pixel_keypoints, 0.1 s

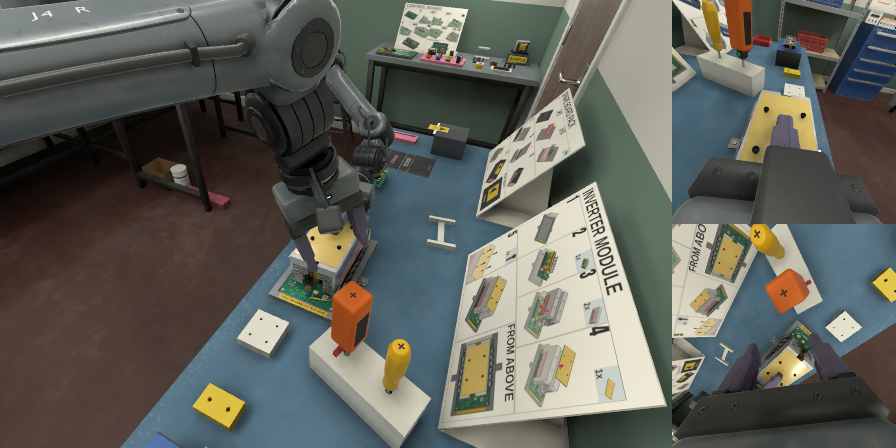R -1 32 470, 21 69 69, -88 45 -18, 70. L -3 7 716, -40 79 -47, -91 -29 29, 0. Base. Camera 584, 4 -76 -65

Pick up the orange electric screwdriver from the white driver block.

R511445412535531453485583389 L518444503492501506503506503 B500500500
